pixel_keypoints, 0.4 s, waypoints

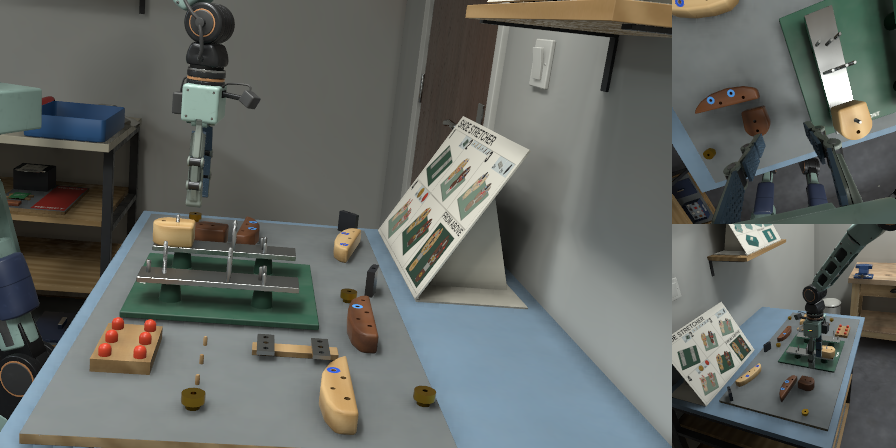R -237 -58 1351, -11 96 24, 0 24 -97, 69. Base. Camera 1229, 10 -96 -25

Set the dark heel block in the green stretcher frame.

R376372548377462546367478549
